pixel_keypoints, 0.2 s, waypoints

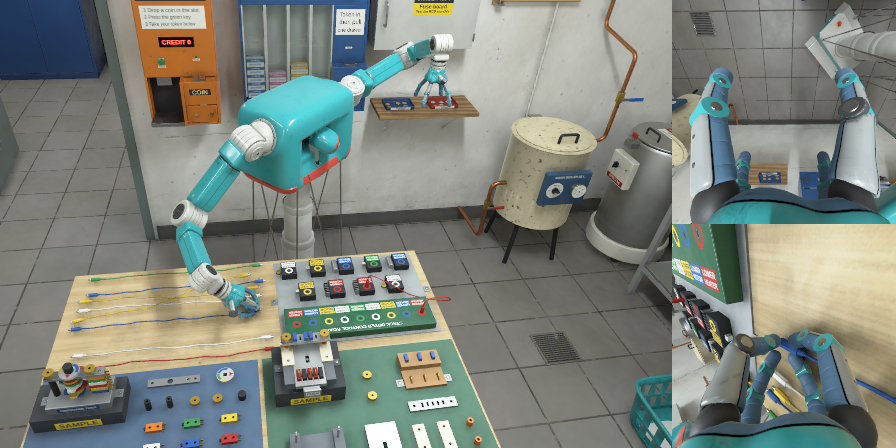R -262 269 1698, 61 51 61, -72 3 69, 16, tips 0 -14 123, 16 0 123, 0 16 122, -14 0 124. L 376 -488 2071, -4 80 60, -59 47 -66, 126, tips 0 73 123, 73 0 123, 0 -73 123, -73 0 123. Base. Camera 1267, 4 -80 -60

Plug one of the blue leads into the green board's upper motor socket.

R390600501420624503415624499t500505500i504500501m500502501r506500500 L600268500 B500500500
